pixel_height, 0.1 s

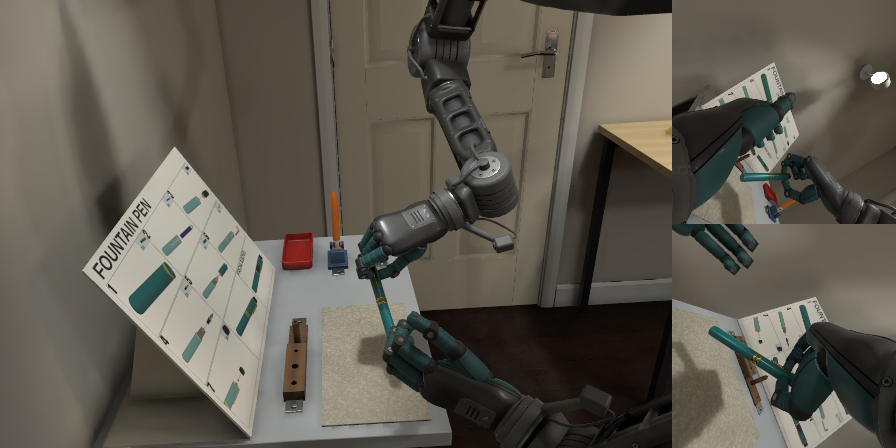R 24 442 711, -56 81 19, -73 -38 -57, 2, tips 20 34 106, 18 57 108, 6 45 63, -10 43 56. L 99 410 562, -13 -31 94, 98 11 17, 0, tips 65 -95 80, 23 -81 105, 5 -84 111, -13 -79 106. Base. Camera 559, -2 44 90, 100 6 0

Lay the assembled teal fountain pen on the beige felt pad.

R367281107488513486498t500510495i502491495m500500500r500500500 L435316149t500500500i500500500m500500500r500500500 B500500500
